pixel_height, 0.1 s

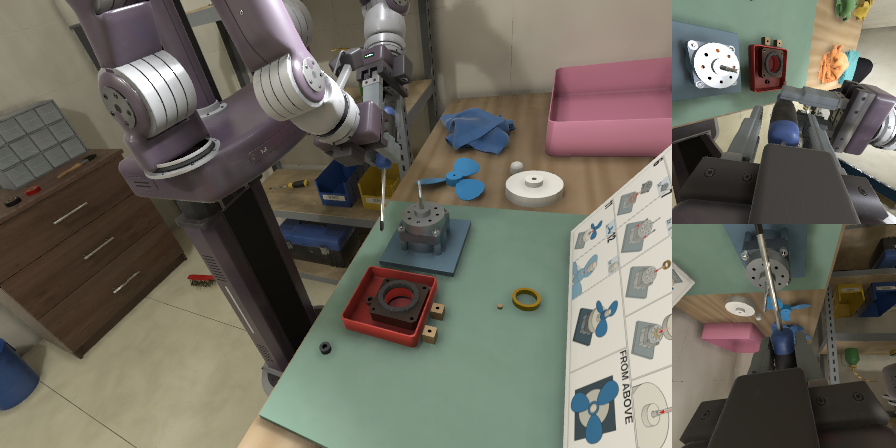R 14 265 540, 41 74 53, -88 17 45, 29. L 21 239 573, -21 70 -68, -43 -70 -57, 52. Base. Camera 497, -14 57 81, 97 24 0

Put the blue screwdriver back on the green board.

R382153232500500500471 L382112279500500500500 B500500500
